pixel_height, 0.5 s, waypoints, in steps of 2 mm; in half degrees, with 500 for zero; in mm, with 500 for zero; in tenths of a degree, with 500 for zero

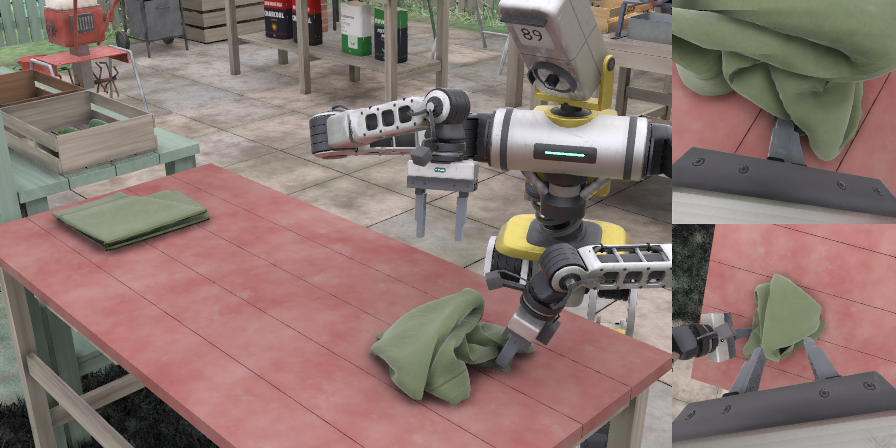R 157 583 1280, -6 97 -25, -94 2 33, 54. L 263 791 1210, -36 91 20, 49 1 87, 0. Base. Camera 1609, -1 40 92, 100 3 0

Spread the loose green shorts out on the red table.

R439231513500499500500 L504357409500500499507 B500500500
